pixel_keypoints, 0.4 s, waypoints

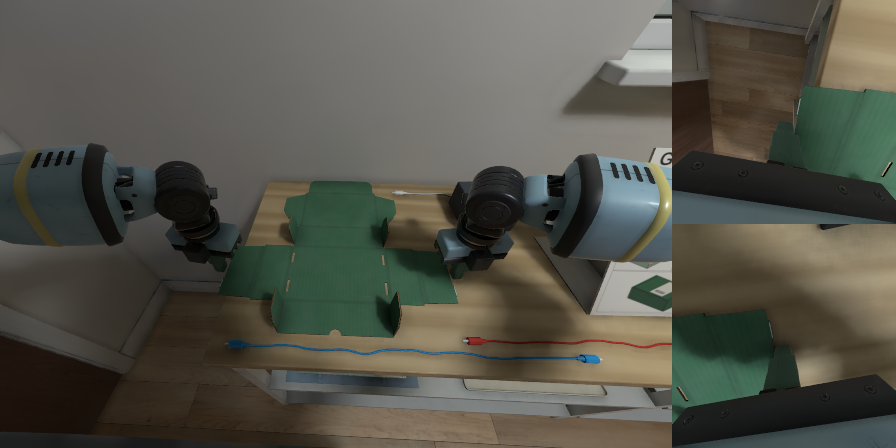R 254 102 504, 10 68 73, 99 -10 -4, 0. L -250 89 517, -8 66 74, 99 14 -2, 0. Base. Camera 454, 0 -67 -74

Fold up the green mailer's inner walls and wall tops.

R639517502611571502620570505 L365507499392562499383560501 B500500500
